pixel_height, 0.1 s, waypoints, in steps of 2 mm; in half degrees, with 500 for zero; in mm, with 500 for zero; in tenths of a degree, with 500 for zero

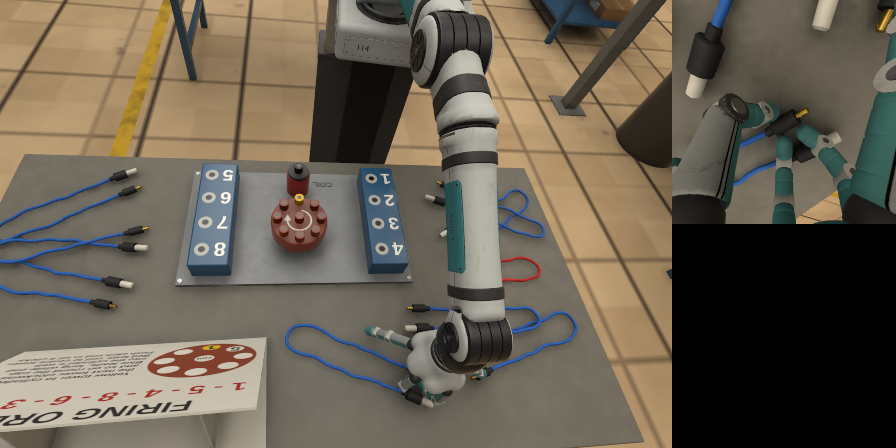R 244 721 140, 0 100 0, -33 0 -94, 27, tips 0 -21 146, 113 -37 129, 13 18 146, -12 17 147, -113 -37 129. Base. Camera 1537, 10 84 54, 99 -12 0

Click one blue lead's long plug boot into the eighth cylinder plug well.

R417372406500500500501t500500500i500500500m500500500r499501500l500500500 B501501500
